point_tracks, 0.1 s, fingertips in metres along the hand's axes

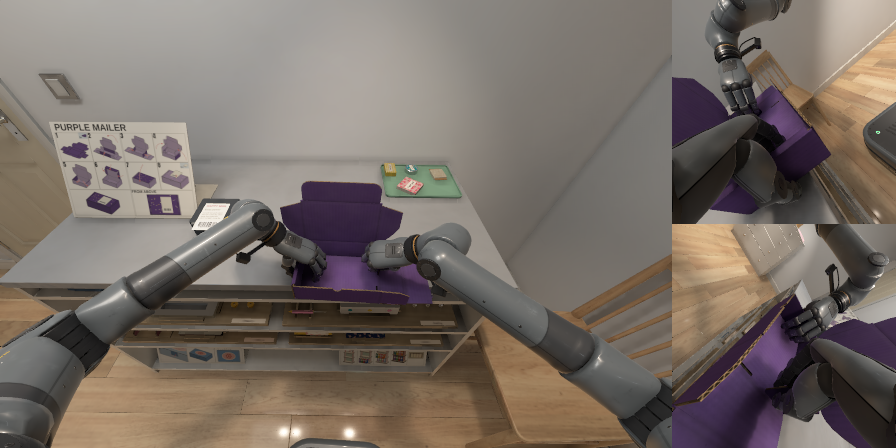R 111 114 684, -3 36 93, -99 -11 1, 4, tips 16 34 123, 24 53 125, 6 55 123, -13 55 122. L -84 135 688, 3 72 70, -100 -4 9, 42, tips 17 -17 124, 26 -75 125, 6 -76 124, -15 -77 121. Base. Camera 1450, 0 -71 -71
0: (386.3, 254.8, 0.572)
1: (381.1, 266.2, 0.684)
2: (372.2, 265.2, 0.684)
3 thumb: (0.016, 0.034, 0.123)
4 index: (0.024, 0.053, 0.125)
5 middle: (0.006, 0.055, 0.123)
6 ring: (-0.013, 0.055, 0.122)
10: (297.6, 244.1, 0.604)
11: (292.3, 272.9, 0.690)
12: (315.2, 274.2, 0.685)
13 thumb: (0.017, -0.017, 0.124)
14 index: (0.026, -0.075, 0.125)
15 middle: (0.006, -0.076, 0.124)
16 ring: (-0.015, -0.077, 0.121)
base: (0.000, 0.000, 0.000)

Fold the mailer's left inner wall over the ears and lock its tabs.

0: (390.3, 246.4, 0.559)
1: (385.4, 260.0, 0.670)
2: (372.4, 258.7, 0.670)
3 thumb: (0.017, 0.029, 0.123)
4 index: (0.025, 0.062, 0.125)
5 middle: (0.006, 0.060, 0.124)
6 ring: (-0.014, 0.064, 0.121)
10: (299.4, 247.9, 0.619)
11: (291.9, 275.4, 0.705)
12: (315.8, 277.0, 0.701)
14 index: (0.026, -0.079, 0.126)
15 middle: (0.006, -0.081, 0.126)
